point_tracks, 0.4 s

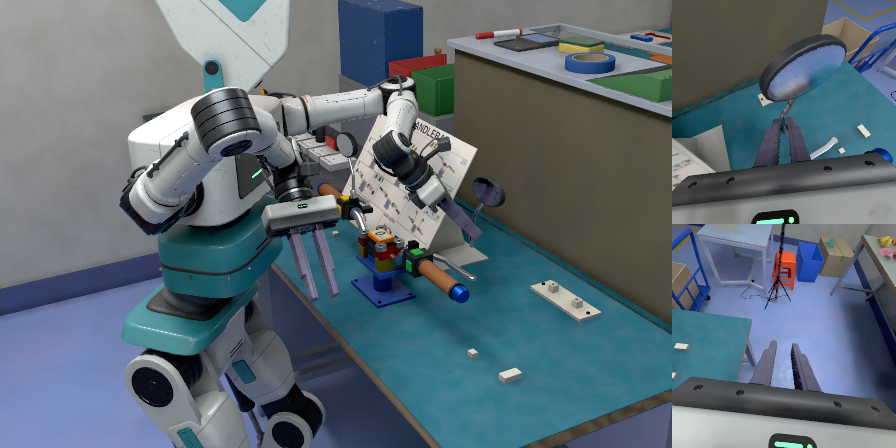R -22 116 1375, 28 91 -31, -92 17 -35, 26. L 290 14 1693, 69 63 35, 10 40 -91, 15. Base. Camera 930, -5 -91 -41
0: (303.2, 226.8, 1.412)
1: (334.4, 288.0, 1.383)
2: (309.2, 293.3, 1.367)
10: (435.5, 192.9, 1.651)
11: (474.5, 232.8, 1.677)
12: (470.3, 226.2, 1.709)
base: (0.000, 0.000, 0.000)

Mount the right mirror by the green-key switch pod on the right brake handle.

0: (303.1, 226.8, 1.412)
1: (334.4, 288.0, 1.383)
2: (309.2, 293.3, 1.367)
10: (393.1, 177.8, 1.640)
11: (431.1, 218.4, 1.671)
12: (429.0, 214.9, 1.690)
